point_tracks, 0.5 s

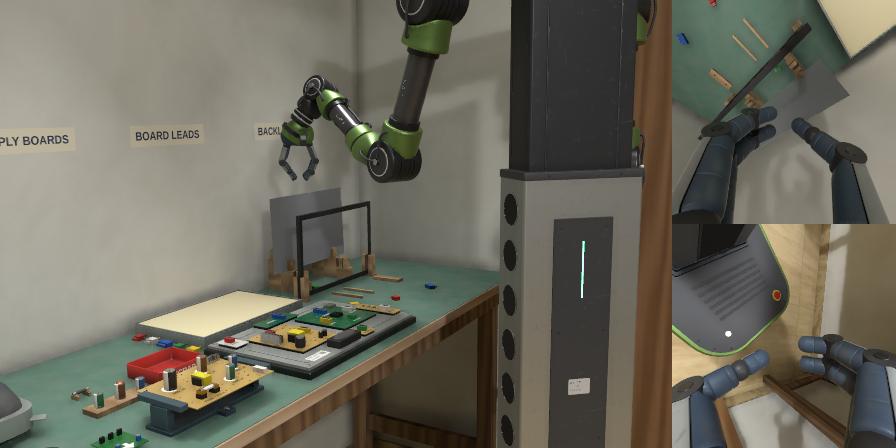R 582 402 1718, -65 74 13, -72 -67 18, 28, tips 0 -23 129, 12 22 131, -12 22 131. L -101 -138 1920, 4 93 36, -99 10 -13, 16, tips 0 17 146, 12 -16 146, -12 -16 147. Base. Camera 1267, -2 -99 -15
0: (602.6, 349.8, 1.701)
1: (576.1, 391.3, 1.713)
2: (561.0, 377.6, 1.722)
3: (0.000, -0.023, 0.129)
4: (0.012, 0.022, 0.131)
5: (-0.012, 0.022, 0.131)
10: (296.2, 131.2, 1.877)
11: (292.6, 174.0, 1.918)
12: (305.3, 172.8, 1.923)
13: (0.000, 0.017, 0.146)
14: (0.012, -0.016, 0.146)
15: (-0.012, -0.016, 0.147)
base: (0.000, 0.000, 0.000)

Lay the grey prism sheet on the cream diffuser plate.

0: (602.6, 349.8, 1.701)
1: (576.1, 391.3, 1.713)
2: (561.0, 377.5, 1.722)
10: (309.3, 136.5, 1.995)
11: (304.5, 177.4, 2.026)
12: (314.9, 178.1, 2.009)
